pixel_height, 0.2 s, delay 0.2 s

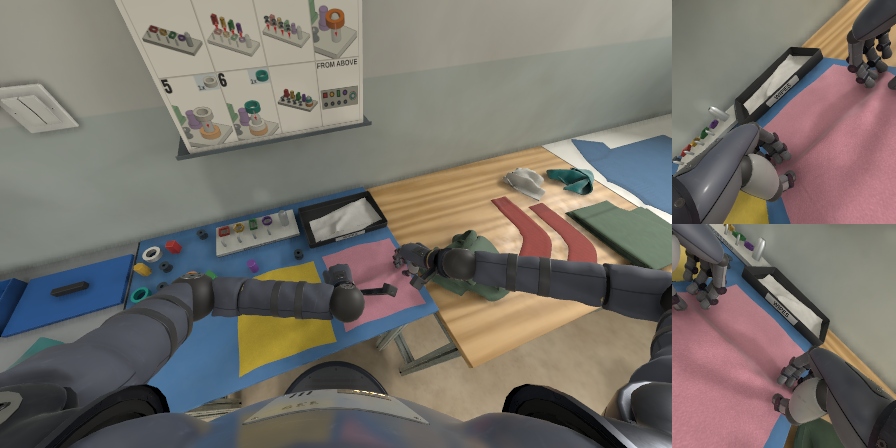R 211 646 325, -3 100 1, -49 -2 87, 16, tips 16 35 123, 21 64 125, 4 68 125, -12 62 122, -28 64 110. L 24 646 265, 2 100 3, 16 2 -99, 17, tips 16 -34 123, 21 -64 125, 4 -67 125, -12 -61 122, -28 -63 109. Base. Head 0 52. Camera 660, 0 79 62, 100 0 0

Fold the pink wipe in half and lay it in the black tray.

R402269009499500500496t500503500i500497500m500499500r500499500l501500500 L343287010499500500495t500496499i500502499m500501500r500499500l500499500 B500500500 E500500
